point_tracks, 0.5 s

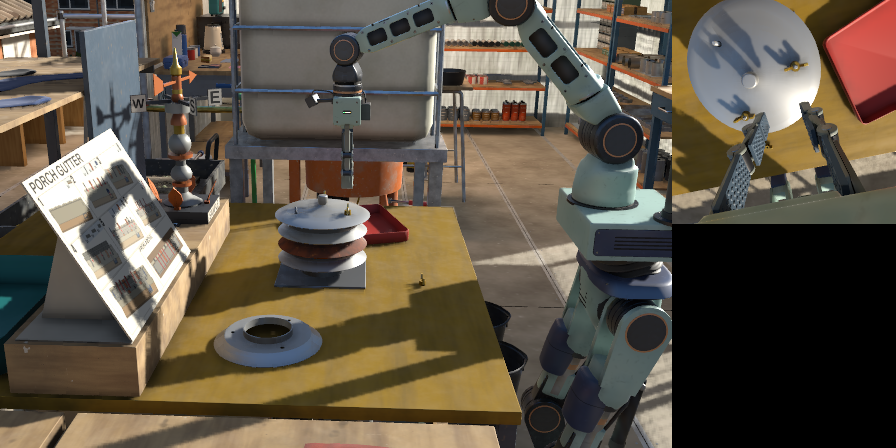R 26 -109 1767, 0 95 31, 3 -31 95, 46. Base. Camera 1548, 1 -95 -31
0: (346.4, 121.9, 1.729)
1: (346.0, 178.3, 1.735)
2: (346.6, 170.9, 1.798)
base: (0.000, 0.000, 0.000)

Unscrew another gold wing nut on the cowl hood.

0: (323.1, 119.6, 1.762)
1: (322.2, 175.0, 1.768)
2: (323.9, 168.0, 1.830)
